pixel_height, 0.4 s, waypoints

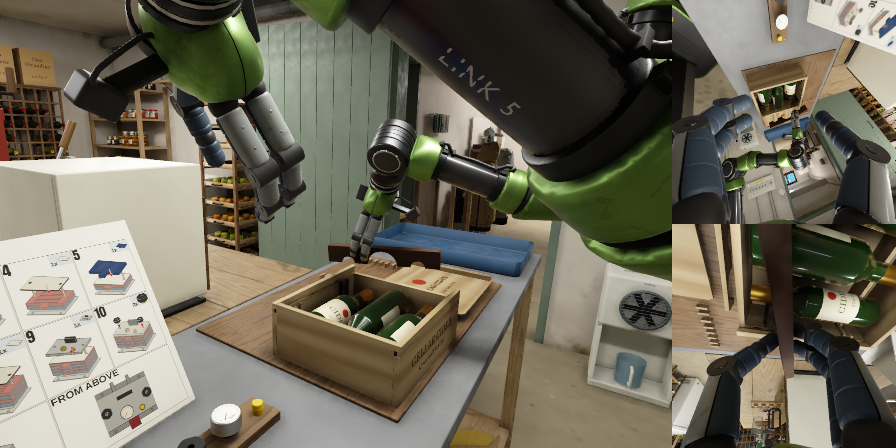R 58 238 789, -28 96 8, -30 -1 -95, 8, tips 0 -13 145, 12 12 146, -12 13 146. L -80 37 342, 7 80 60, -72 -38 59, 70, tips 0 44 145, 12 -43 147, -12 -43 147. Base. Camera 408, 0 23 97, 100 -2 0

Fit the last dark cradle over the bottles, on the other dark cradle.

R371258154504534505492t500513495i500488495m500489496 L241173371500500500501t500499500i500499500m500499500 B499500500
